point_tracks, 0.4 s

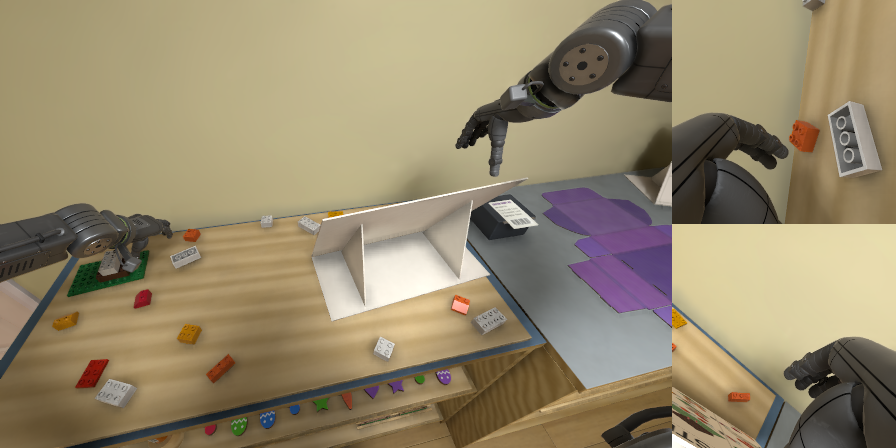R 251 -121 471, 0 73 68, -20 -67 72, 81, tips 13 -10 103, 18 89 104, 3 90 105, -11 90 102, -24 88 86. L -440 52 632, -41 54 74, -38 63 -68, 77, tips 12 6 104, 20 -84 105, 6 -84 106, -8 -34 55, -18 -33 50. Base. Head -12 43. Camera 565, 0 -73 -68
0: (505.6, 80.8, 0.389)
1: (493.9, 169.7, 0.435)
2: (460.6, 142.3, 0.507)
3: (0.013, -0.010, 0.103)
4: (0.018, 0.089, 0.104)
5: (0.003, 0.090, 0.105)
6: (-0.011, 0.090, 0.102)
7: (-0.024, 0.088, 0.086)
10: (144.5, 216.8, 0.544)
11: (132.2, 259.7, 0.600)
12: (167.2, 231.6, 0.665)
13: (0.012, 0.006, 0.104)
14: (0.020, -0.084, 0.105)
15: (0.006, -0.084, 0.106)
16: (-0.008, -0.034, 0.055)
17: (-0.018, -0.033, 0.050)
base: (0.000, 0.000, 0.000)
head: (-0.204, 0.743)

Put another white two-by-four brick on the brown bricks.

0: (505.5, 80.6, 0.389)
1: (493.8, 169.6, 0.435)
2: (460.5, 142.1, 0.507)
10: (174.1, 250.2, 0.542)
11: (157.7, 263.5, 0.626)
12: (199.9, 244.8, 0.670)
13: (0.013, 0.006, 0.104)
15: (0.006, -0.084, 0.105)
